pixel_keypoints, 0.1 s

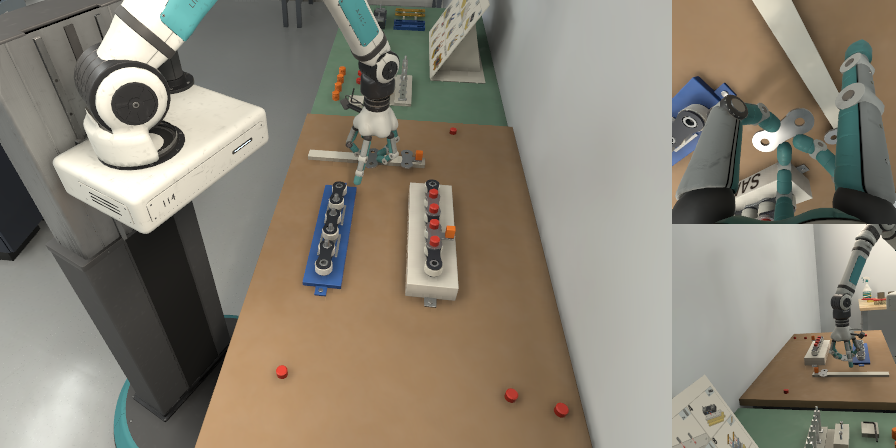R 95 -166 1209, 1 72 69, 99 8 -10, 23, tips 0 -20 133, 98 -32 141, 11 16 132, -11 16 132, -97 -32 142. Base. Camera 1620, 0 -72 -69

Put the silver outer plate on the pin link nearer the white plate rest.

R530343463522407465533408466t500505497i502499499m499496498r501497498l496499497 B500500500
